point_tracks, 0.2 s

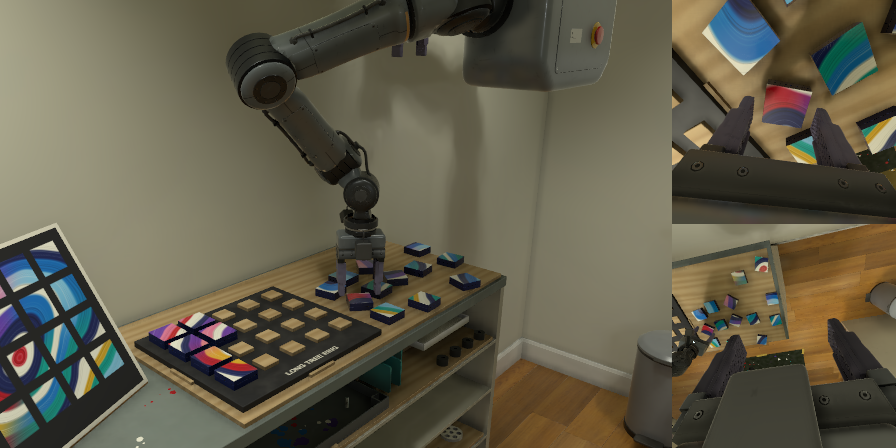R 186 -436 1586, -1 95 31, 66 -22 71, 94. L 48 133 1309, -1 95 30, 99 -3 13, 64. Base. Camera 577, 1 -95 -31
0: (410.8, 0.2, 1.549)
1: (395.1, 51.2, 1.545)
2: (421.4, 50.0, 1.626)
10: (359.6, 232.1, 1.273)
11: (378.1, 285.9, 1.314)
12: (338.2, 287.6, 1.303)
base: (0.000, 0.000, 0.000)

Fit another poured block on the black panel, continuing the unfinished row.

0: (410.8, 0.2, 1.549)
1: (395.2, 51.2, 1.545)
2: (421.5, 50.0, 1.627)
10: (359.9, 239.6, 1.277)
11: (378.3, 293.0, 1.319)
12: (338.6, 294.7, 1.308)
